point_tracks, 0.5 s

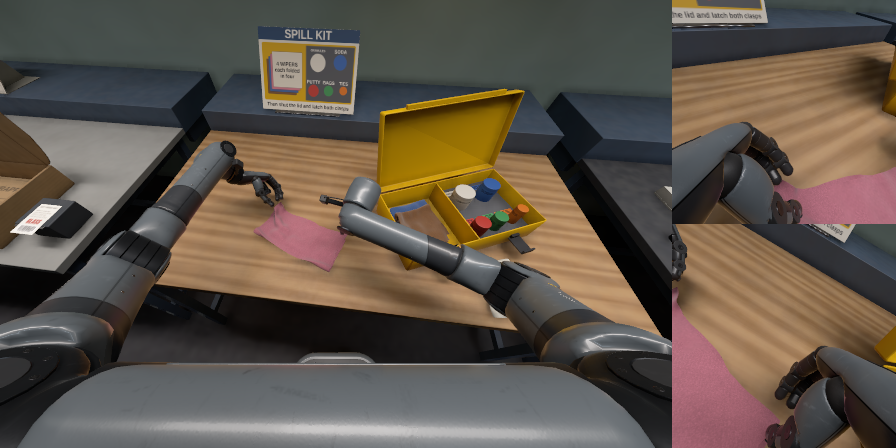R 26 6 732, -19 74 64, 15 -63 76, 28, tips 17 24 123, 26 69 125, 6 69 125, -13 40 66. L -214 -85 782, 48 80 37, -37 57 -74, 27, tips 17 -25 123, 26 -69 125, 6 -69 124, -13 -40 67. Base. Head 0 55. Camera 655, 0 -57 -82
0: (351.6, 194.7, 0.654)
1: (341.9, 229.6, 0.713)
2: (343.7, 220.3, 0.750)
3: (0.017, 0.024, 0.123)
4: (0.026, 0.069, 0.125)
5: (0.006, 0.069, 0.125)
6: (-0.013, 0.040, 0.066)
10: (252.6, 168.2, 0.737)
11: (269.8, 202.0, 0.764)
12: (277.6, 195.4, 0.799)
13: (0.017, -0.025, 0.123)
14: (0.026, -0.069, 0.125)
15: (0.006, -0.069, 0.124)
16: (-0.013, -0.040, 0.067)
base: (0.000, 0.000, 0.000)
head: (0.001, 0.961)

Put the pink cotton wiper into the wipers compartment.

0: (350.9, 183.7, 0.624)
1: (343.1, 221.7, 0.683)
2: (341.4, 211.8, 0.719)
4: (0.026, 0.069, 0.124)
5: (0.006, 0.070, 0.124)
6: (-0.013, 0.041, 0.067)
10: (238.6, 167.4, 0.676)
11: (261.8, 202.0, 0.717)
12: (267.2, 194.1, 0.754)
15: (0.006, -0.068, 0.124)
16: (-0.013, -0.041, 0.066)
